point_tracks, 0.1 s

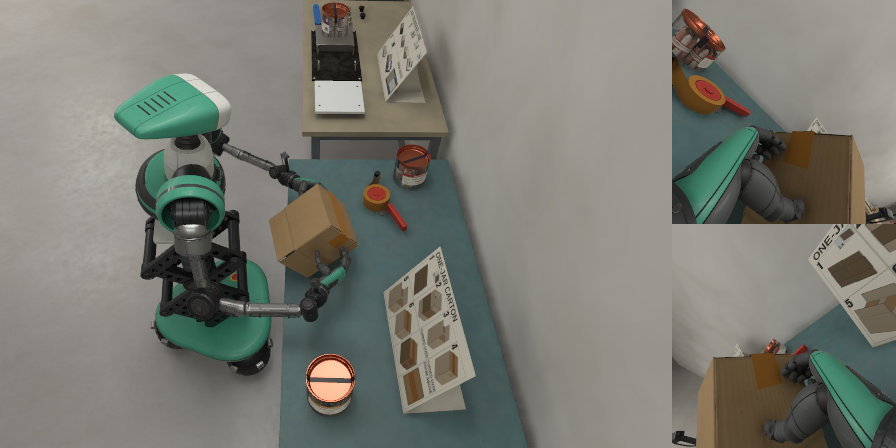R -21 94 1584, -22 -75 63, 97 -11 20, 67, tips 15 7 125, 21 88 126, 4 88 125, -12 92 122, -27 91 108. L -72 -78 1720, 23 75 -62, -97 12 -21, 73, tips 14 -3 124, 21 -91 126, 4 -91 125, -12 -92 122, -28 -93 108. Base. Camera 2209, 4 -64 -77
0: (336.7, 281.0, 1.509)
1: (316.0, 252.9, 1.575)
2: (341.4, 249.7, 1.593)
3: (0.015, 0.007, 0.125)
4: (0.021, 0.088, 0.126)
5: (0.004, 0.088, 0.125)
6: (-0.012, 0.092, 0.122)
7: (-0.027, 0.091, 0.108)
10: (308.7, 178.5, 1.794)
11: (302.5, 202.8, 1.710)
12: (327.7, 199.9, 1.729)
13: (0.014, -0.003, 0.124)
14: (0.021, -0.091, 0.126)
15: (0.004, -0.091, 0.125)
16: (-0.012, -0.092, 0.122)
17: (-0.028, -0.093, 0.108)
base: (0.000, 0.000, 0.000)

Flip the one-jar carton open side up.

0: (338.6, 280.1, 1.529)
1: (318.4, 250.7, 1.590)
2: (343.8, 250.7, 1.619)
3: (0.015, 0.005, 0.125)
4: (0.021, 0.089, 0.126)
5: (0.004, 0.090, 0.126)
6: (-0.012, 0.091, 0.122)
7: (-0.028, 0.092, 0.108)
10: (314.0, 180.9, 1.809)
11: (307.4, 203.3, 1.718)
12: (331.6, 204.3, 1.748)
13: (0.016, -0.004, 0.124)
15: (0.004, -0.091, 0.127)
16: (-0.012, -0.091, 0.122)
